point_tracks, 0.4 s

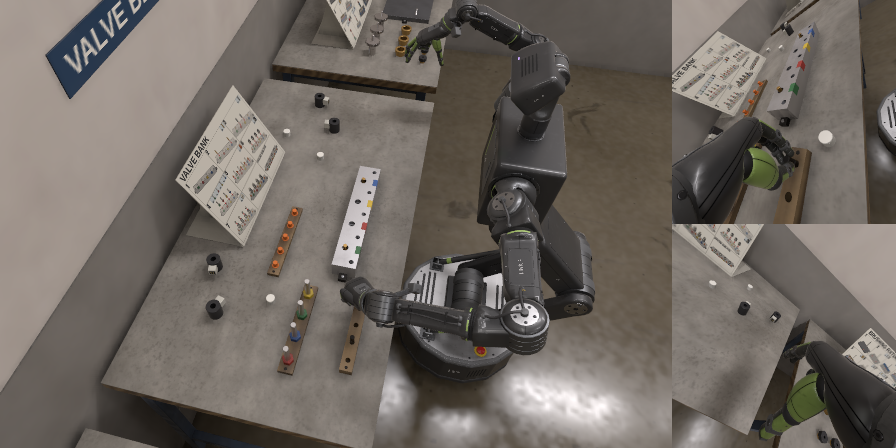R 310 -571 1682, 1 60 80, -97 -18 15, 96, tips 15 -12 123, 23 106 124, 6 106 125, -10 40 66, -21 39 60. L 67 214 1290, -3 58 82, 43 74 -51, 3, tips 16 -38 124, 24 -57 125, 6 -54 125, -10 -40 63, -21 -39 56. Base. Camera 1212, -1 -61 -80
0: (428.5, 27.8, 1.586)
1: (440.3, 61.8, 1.673)
2: (407.1, 57.5, 1.691)
3: (0.015, -0.012, 0.123)
4: (0.023, 0.106, 0.124)
5: (0.006, 0.106, 0.125)
6: (-0.010, 0.040, 0.066)
7: (-0.021, 0.039, 0.060)
10: (363.3, 281.5, 1.192)
11: (362.0, 306.4, 1.285)
12: (358.0, 299.3, 1.296)
13: (0.016, -0.038, 0.124)
14: (0.024, -0.057, 0.125)
15: (0.006, -0.054, 0.125)
16: (-0.010, -0.040, 0.063)
17: (-0.021, -0.039, 0.056)
base: (0.000, 0.000, 0.000)

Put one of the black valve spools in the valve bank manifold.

0: (428.4, 27.8, 1.586)
1: (440.3, 61.8, 1.673)
2: (407.1, 57.5, 1.691)
5: (0.005, 0.106, 0.125)
10: (363.7, 275.6, 1.177)
11: (362.0, 300.7, 1.270)
12: (358.5, 294.5, 1.280)
13: (0.016, -0.041, 0.123)
14: (0.023, -0.051, 0.123)
15: (0.006, -0.051, 0.124)
16: (-0.010, -0.040, 0.059)
17: (-0.021, -0.039, 0.054)
